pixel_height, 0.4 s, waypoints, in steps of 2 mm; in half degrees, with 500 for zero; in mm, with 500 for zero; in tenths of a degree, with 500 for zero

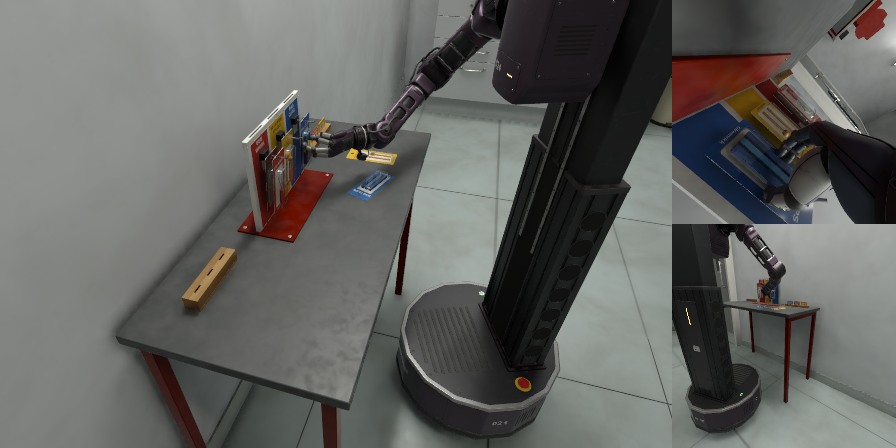R -77 547 1033, -96 -8 28, -28 1 -96, 37, tips 13 13 104, 20 63 105, 5 63 106, -9 36 47, -18 35 43. Base. Camera 1459, -1 62 78, 100 1 0

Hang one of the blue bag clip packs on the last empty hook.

R304142456501500500485t501513498i500495499m500493498r500500500l500500500 B500500500
